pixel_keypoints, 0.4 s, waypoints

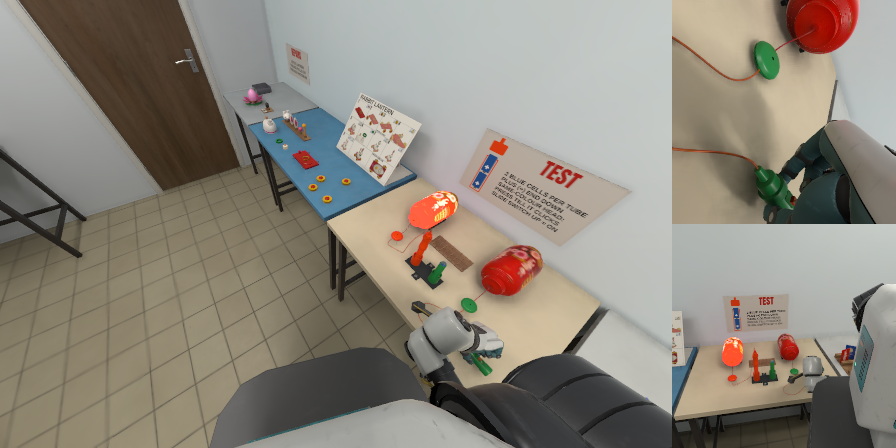R 361 342 584, 26 88 39, 84 -40 36, 8, tips 15 29 124, 15 61 125, 7 44 68, -10 40 61, -21 40 54. Base. Camera 691, 0 -66 -75

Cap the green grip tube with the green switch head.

R633601561633660535635653540t502520494i503481493m500500496r500500497l500500498 B500500500
